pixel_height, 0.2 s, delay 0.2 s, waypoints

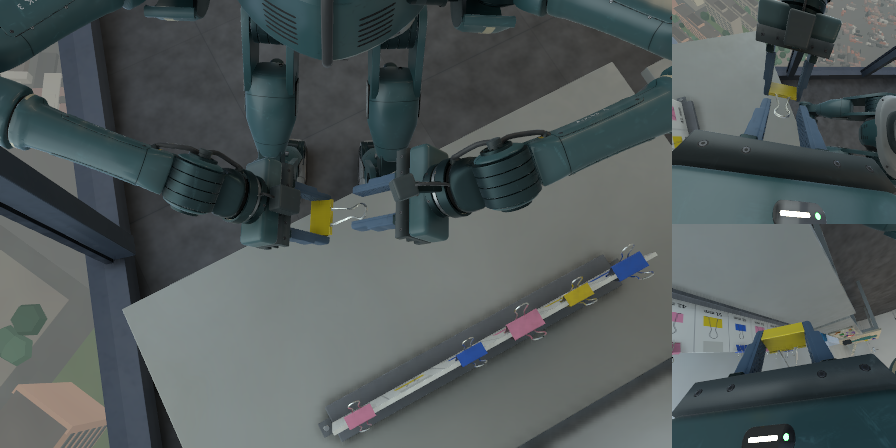R -18 818 211, 71 71 -2, 4 -1 100, 50. L 41 752 209, -70 71 3, 4 0 100, 37. Base. Camera 1003, 1 97 24, 100 -1 0

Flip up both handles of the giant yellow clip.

R319218185500499500490 L357209245500500500500 B500500500
